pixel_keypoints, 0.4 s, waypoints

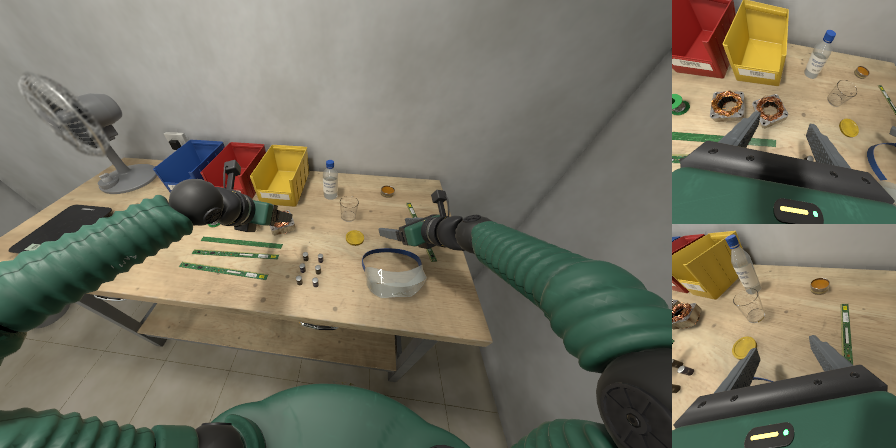R 180 9 671, -33 -4 94, 90 -31 30, 85. L -171 -25 605, 17 3 99, 97 18 -17, 80. Base. Head 6 46. Camera 740, 0 -70 -72

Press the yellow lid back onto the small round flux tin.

R555499530512516485534488518 L412479500453490500420480500 B500500500
